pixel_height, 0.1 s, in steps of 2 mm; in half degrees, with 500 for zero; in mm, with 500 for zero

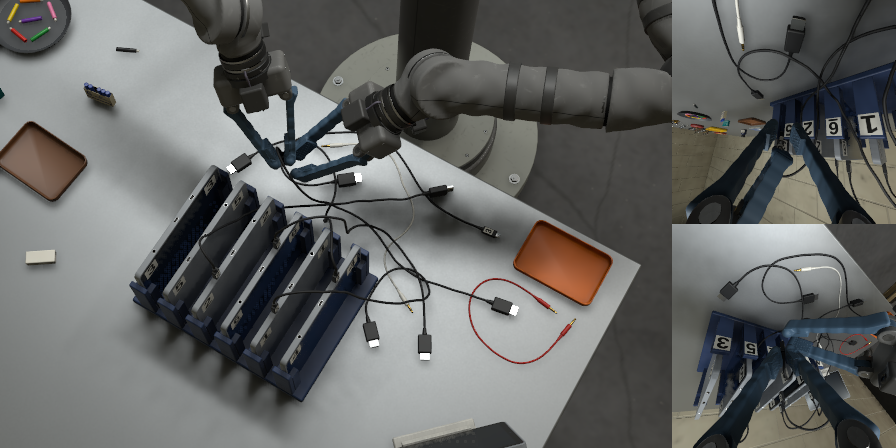R -112 1453 668, 23 88 -42, 97 -17 17, 5. L -85 1487 672, -77 61 -18, 19 -6 -98, 20. Camera 2444, -2 93 36, 100 2 0

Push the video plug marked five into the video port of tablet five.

R268152508508523505495 L327163478
